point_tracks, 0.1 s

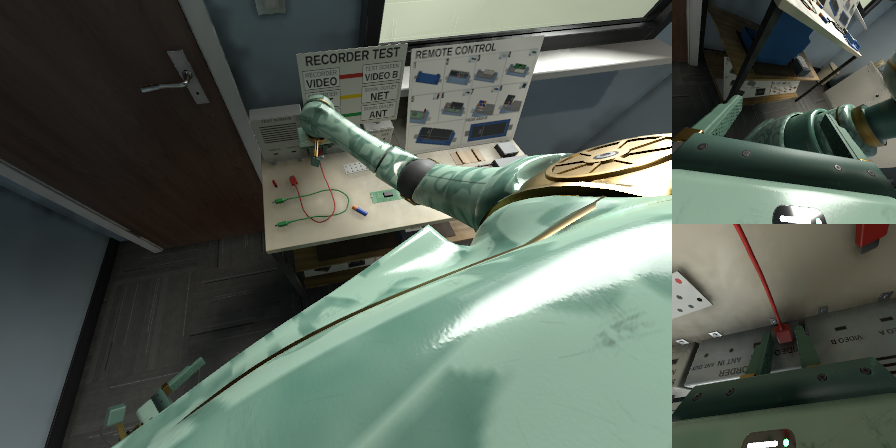R -61 -248 745, -8 5 100, -98 17 -9, 31. L -285 350 510, 58 -44 69, 81 18 -56, 110. Base. Camera 1387, 0 -48 -88
0: (316.6, 132.2, 0.625)
1: (324.1, 147.5, 0.747)
2: (308.9, 149.6, 0.742)
10: (149.2, 434.5, 0.427)
11: (225.0, 394.3, 0.473)
12: (196.6, 361.9, 0.546)
base: (0.000, 0.000, 0.000)

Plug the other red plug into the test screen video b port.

0: (313.9, 132.1, 0.600)
1: (321.6, 147.8, 0.722)
2: (305.9, 150.3, 0.717)
10: (149.2, 434.6, 0.427)
11: (225.0, 394.4, 0.473)
12: (196.6, 362.0, 0.546)
